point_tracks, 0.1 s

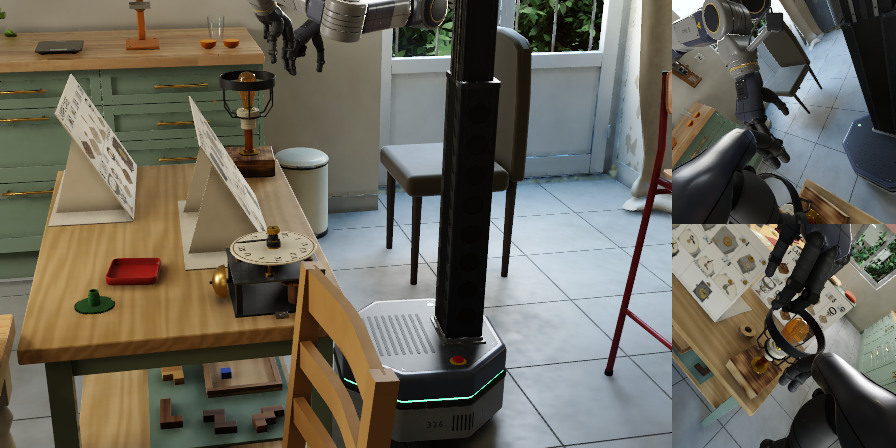R -82 -423 2491, 0 93 36, -89 16 -43, 64, tips 15 7 125, 24 86 125, 6 86 125, -10 40 66, -22 39 59. L -142 -429 2332, -1 93 36, -38 33 -86, 60, tips 16 -9 124, 24 -84 125, 6 -84 125, -10 -39 64, -21 -39 58. Base. Camera 1576, 1 -93 -36
0: (304.6, 23.2, 2.448)
1: (318.7, 66.3, 2.510)
2: (290.8, 69.2, 2.473)
3: (0.015, 0.007, 0.125)
4: (0.024, 0.086, 0.125)
5: (0.006, 0.086, 0.125)
6: (-0.010, 0.040, 0.066)
7: (-0.022, 0.039, 0.059)
10: (279.0, 6.6, 2.289)
11: (272.5, 57.2, 2.298)
12: (286.0, 51.9, 2.367)
13: (0.016, -0.009, 0.124)
14: (0.024, -0.084, 0.125)
15: (0.006, -0.084, 0.125)
16: (-0.010, -0.039, 0.064)
17: (-0.021, -0.039, 0.058)
base: (0.000, 0.000, 0.000)

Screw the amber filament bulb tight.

0: (304.4, 23.2, 2.448)
1: (318.5, 66.4, 2.510)
2: (290.7, 69.2, 2.474)
3: (0.014, 0.007, 0.125)
4: (0.023, 0.086, 0.125)
7: (-0.021, 0.039, 0.059)
10: (291.1, 7.6, 2.306)
11: (287.1, 58.0, 2.314)
12: (296.1, 52.3, 2.385)
15: (0.007, -0.085, 0.125)
16: (-0.010, -0.040, 0.065)
17: (-0.021, -0.039, 0.060)
